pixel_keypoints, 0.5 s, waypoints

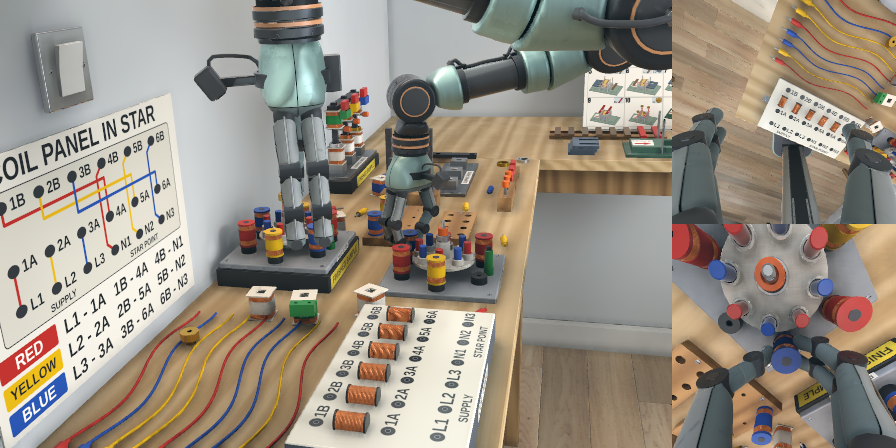R 123 25 1259, 3 95 31, -78 22 -59, 17, tips 0 -18 144, 12 17 146, -12 16 145. L -32 -18 694, 5 94 33, -13 -32 94, 126, tips 0 75 145, 12 -74 147, -12 -74 147. Base. Camera 1288, -5 -94 -32

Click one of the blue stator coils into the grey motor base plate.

R572414499577517496567521503t500540474i500466482m500469483 L451274504455438503468508504 B500500500
